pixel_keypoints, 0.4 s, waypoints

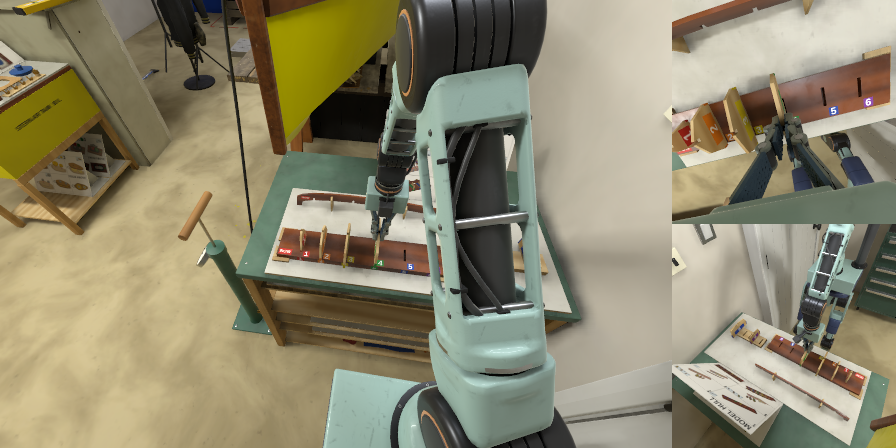R 119 26 802, 0 62 78, 99 12 -9, 5. Base. Head 9 52. Camera 773, 0 -62 -78

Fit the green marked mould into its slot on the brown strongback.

R547475517538517514544518515 B500500500 E500500
